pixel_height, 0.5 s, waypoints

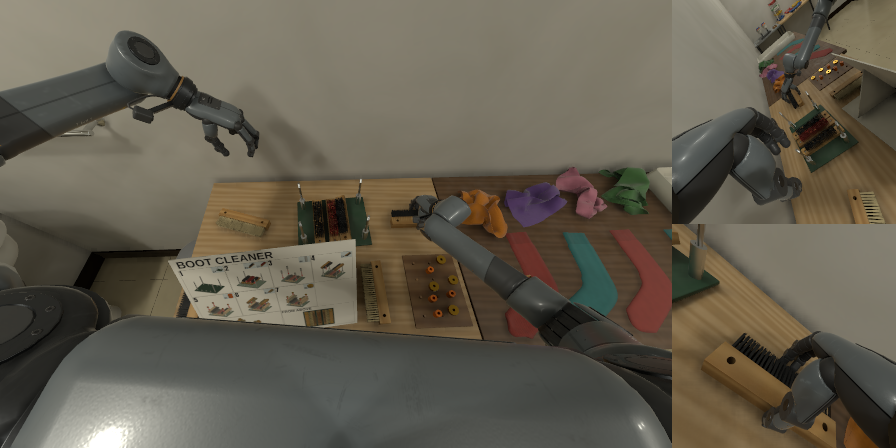R 301 719 446, 1 100 0, -4 0 100, 69, tips 17 6 124, 28 91 125, 6 92 124, -13 40 65. L -246 401 444, 0 100 0, -99 0 -12, 44, tips 17 -16 123, 26 -77 125, 6 -77 124, -13 -40 66. Base. Head 4 60. Camera 741, 0 87 50, 100 0 0

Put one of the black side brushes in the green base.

R416216022500500500501t500494499i499494499m500493500r500500501 L237149340t500500500i500500500m500500500r500500500 B500500500
